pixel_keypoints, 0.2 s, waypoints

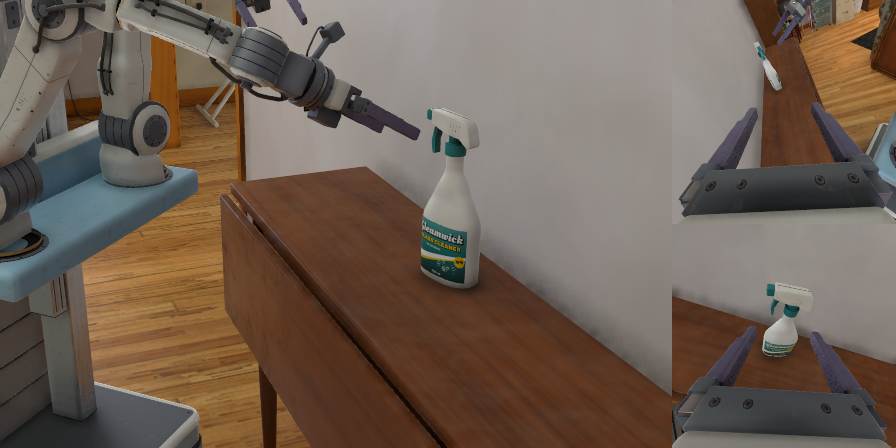R 84 -140 1391, 76 33 55, 52 20 -83, 80. L -106 -373 1779, 40 71 -58, -92 34 -20, 80. Camera 651, 1 -93 -38

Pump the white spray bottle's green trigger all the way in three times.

R500311506546353504582367504 L421150500
